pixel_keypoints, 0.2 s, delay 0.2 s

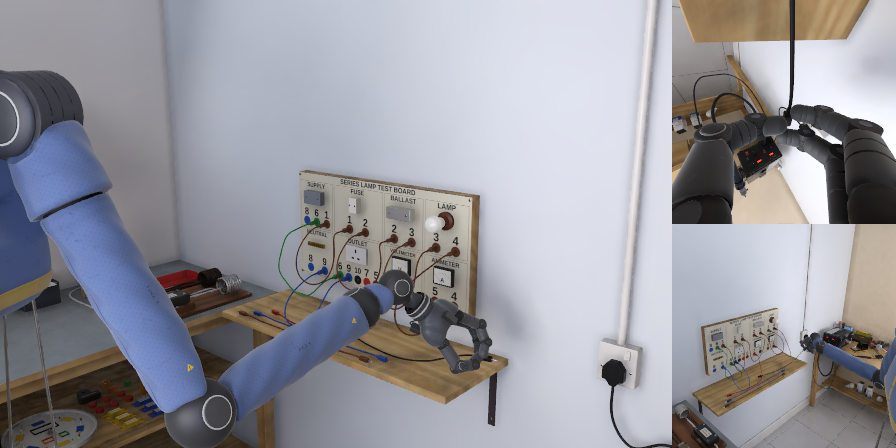R 326 298 1558, 75 62 23, 43 -72 54, 0, tips 0 -8 158, 15 17 164, -15 1 158. Base. Camera 1577, -1 -97 -24

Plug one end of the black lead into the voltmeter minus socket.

R588645532623701524627691523t500510494i500485492m500495498 B500500500
